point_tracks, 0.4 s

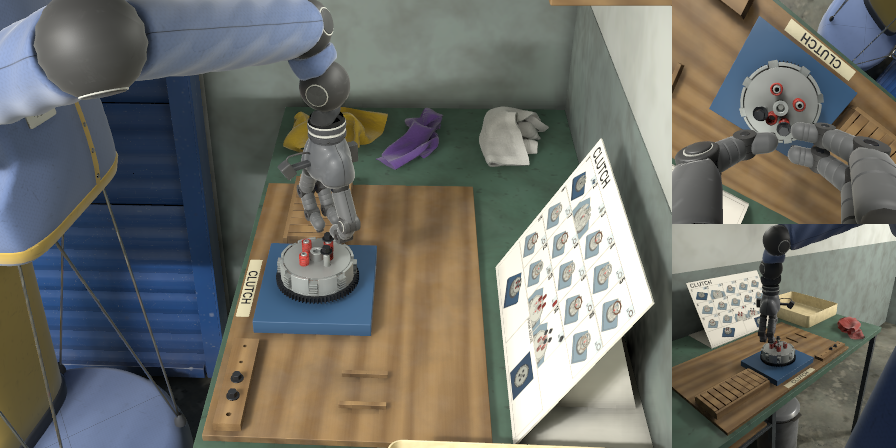R -6 11 1571, 4 83 56, -45 -48 75, 13, tips 0 -19 158, 15 17 161, -15 16 160. Base. Camera 1805, -3 -83 -56
0: (327.9, 167.1, 1.504)
1: (335.5, 234.6, 1.558)
2: (326.7, 225.0, 1.583)
3: (0.000, -0.019, 0.158)
4: (0.015, 0.017, 0.161)
5: (-0.015, 0.016, 0.160)
base: (0.000, 0.000, 0.000)

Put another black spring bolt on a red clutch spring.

0: (308.5, 167.1, 1.458)
1: (319.5, 236.0, 1.514)
2: (305.6, 227.0, 1.536)
3: (0.000, -0.020, 0.158)
4: (0.015, 0.018, 0.160)
5: (-0.015, 0.018, 0.160)
